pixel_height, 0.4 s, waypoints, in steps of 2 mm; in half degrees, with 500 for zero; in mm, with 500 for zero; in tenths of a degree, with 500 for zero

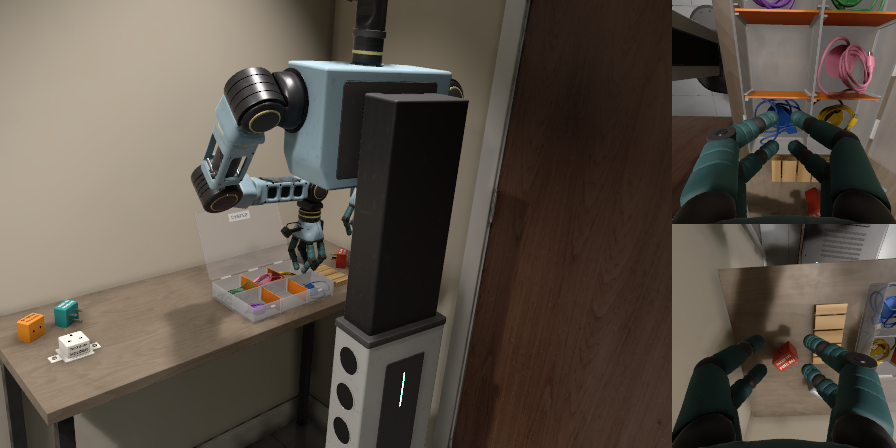R 120 569 1603, 0 100 0, -74 0 -67, 40, tips 19 -28 131, 19 28 131, -19 28 131, -19 -28 131. L -32 619 1432, -1 100 0, -71 0 71, 11, tips 19 14 131, 19 -13 130, -19 -13 130, -19 13 130. Base. Camera 1465, 3 33 95, 100 -8 0

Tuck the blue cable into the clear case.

R359230448501500500501t500500500i500500500m500500500r500500500 L310269417501500499502t500500500i500500500m500499500r500502500 B500500500
